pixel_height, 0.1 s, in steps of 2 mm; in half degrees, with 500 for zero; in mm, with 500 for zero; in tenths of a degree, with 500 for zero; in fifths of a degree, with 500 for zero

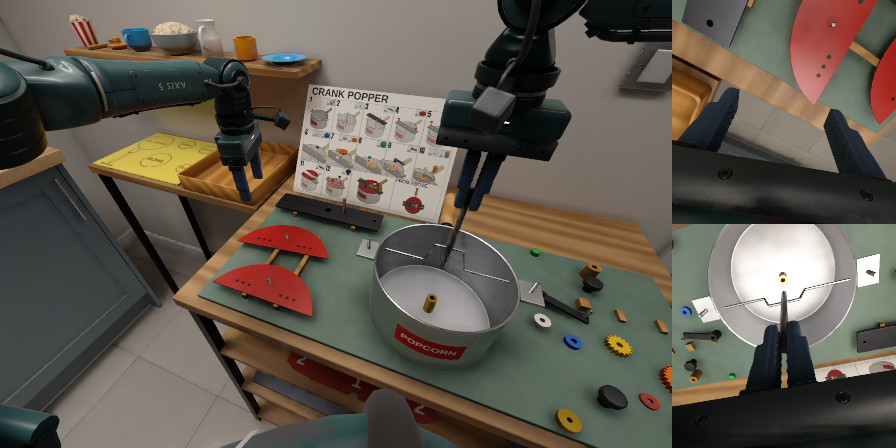R 170 207 294, 0 100 0, -93 0 37, 7. L -183 328 517, 1 100 0, -7 0 -100, 78. Base. Head 9 41. Camera 1313, 0 65 76, 100 0 0

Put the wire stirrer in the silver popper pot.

R463214539500499500493 L251183493 B500500500
